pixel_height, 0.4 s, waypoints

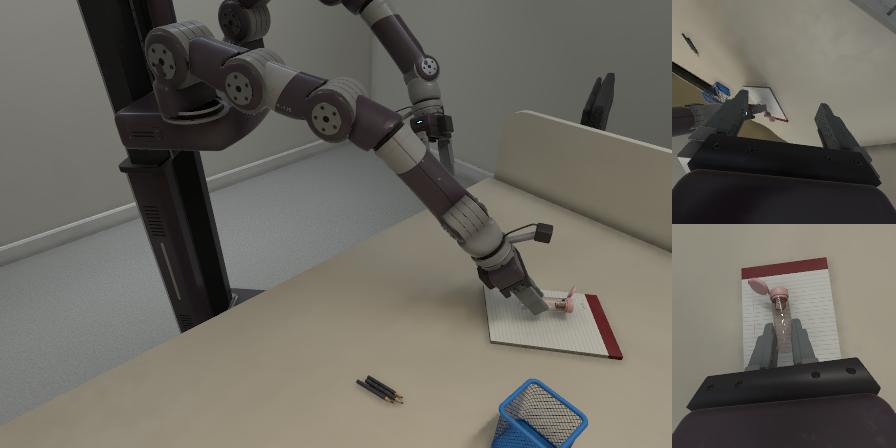R 345 564 566, 66 75 -12, -13 -4 -99, 23. L 212 446 850, 14 81 -57, 64 37 68, 94. Camera 604, -2 56 83, 100 3 0

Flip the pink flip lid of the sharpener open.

R534301037500500500477 L437171158
